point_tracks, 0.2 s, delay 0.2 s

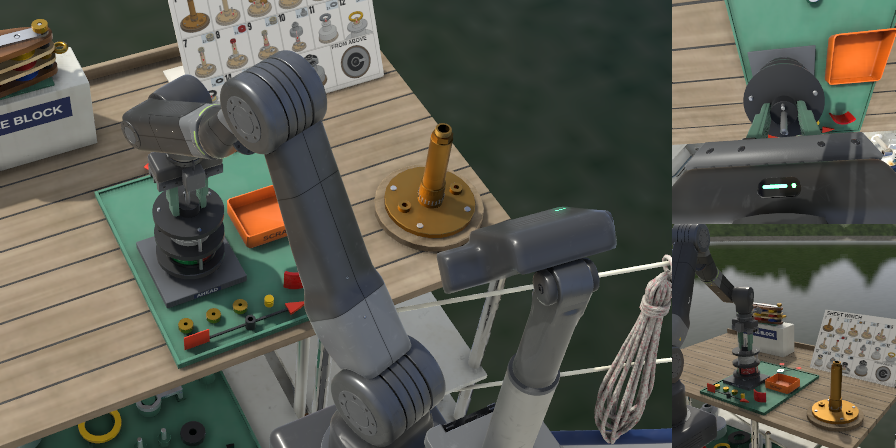R -247 -35 1867, -6 65 76, 89 -30 34, 37. Base. Camera 1580, 6 -65 -76
0: (184.2, 151.9, 1.776)
1: (170.8, 207.3, 1.857)
2: (202.8, 197.1, 1.877)
base: (0.000, 0.000, 0.000)

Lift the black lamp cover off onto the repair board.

0: (183.2, 127.7, 1.736)
1: (180.2, 182.1, 1.823)
2: (191.7, 178.5, 1.830)
